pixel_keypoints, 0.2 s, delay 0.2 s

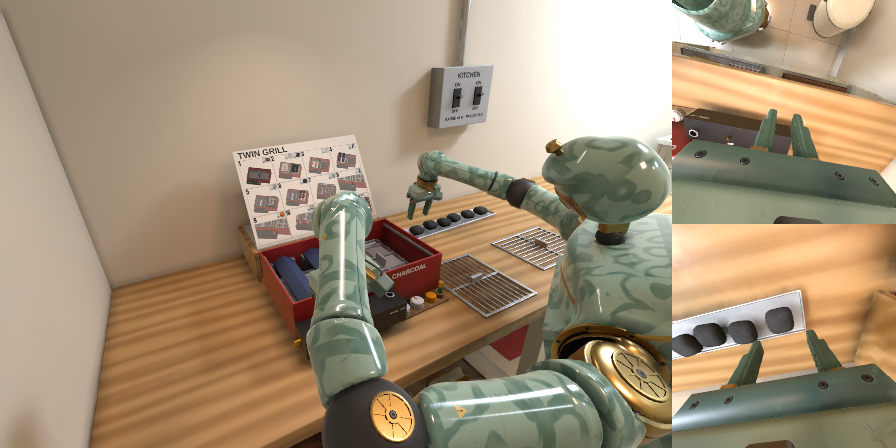R 301 -37 1257, -7 79 61, -88 23 -41, 60. L 19 181 610, 5 90 43, -89 24 -39, 21. Base. Camera 606, -4 -90 -43

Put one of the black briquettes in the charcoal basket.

R588457517589493516572500516 L507565500 B500500500
